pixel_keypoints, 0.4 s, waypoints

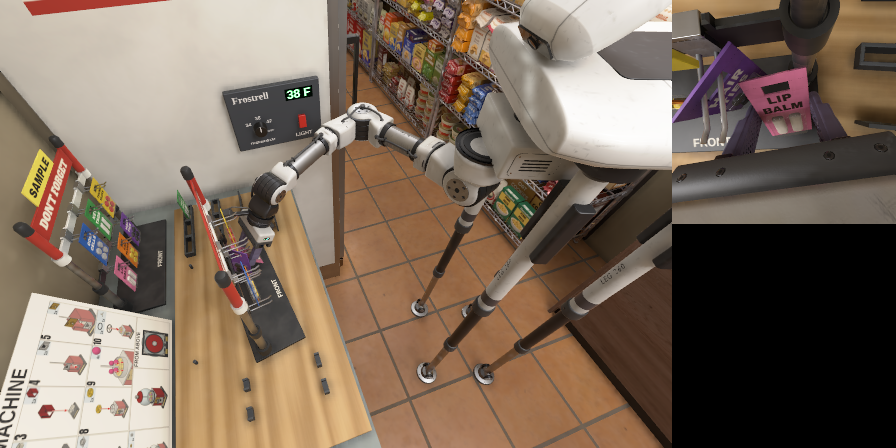R -254 85 881, -41 77 49, -57 -63 52, 54. Base. Camera 1683, -1 -63 -78

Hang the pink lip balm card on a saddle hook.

R439479514430541510420517505 B500500500
